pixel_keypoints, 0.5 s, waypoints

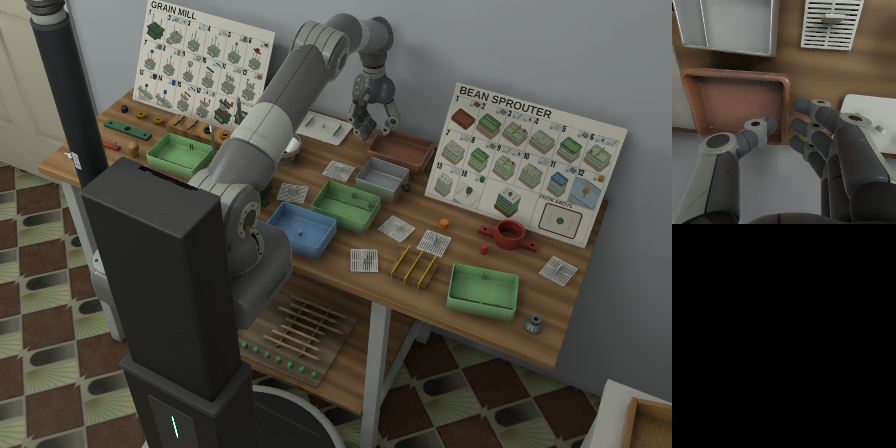R 108 -261 1984, 6 73 68, -91 -24 34, 18, tips 0 -22 176, 30 19 178, 0 19 178, -30 19 178. Base. Camera 1282, 2 -71 -70

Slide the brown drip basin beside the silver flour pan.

R536316510546373509530368510t500500500i500500500m500500500r500500500 B500500500
